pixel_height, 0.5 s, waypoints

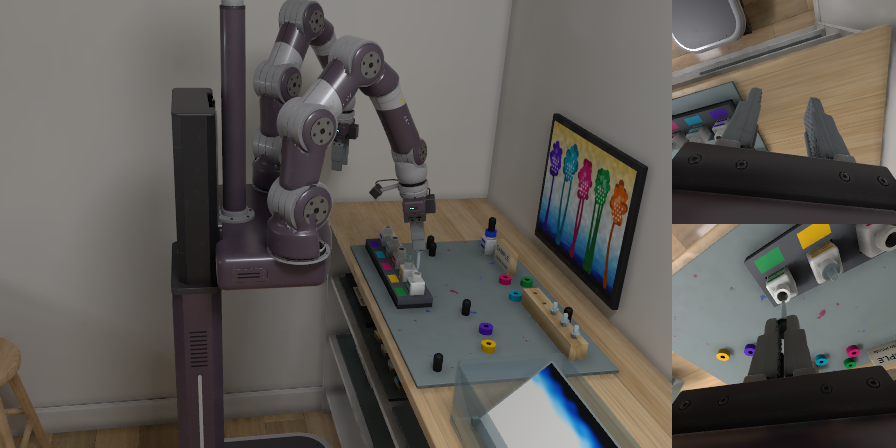R 223 737 1614, 17 98 -2, 13 0 99, 9. L 39 693 2038, 0 100 0, 28 0 96, 46. Base. Camera 898, 2 40 92, 100 -4 0

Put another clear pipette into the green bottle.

R417251138501499500497 L339162205500499500500 B500500500
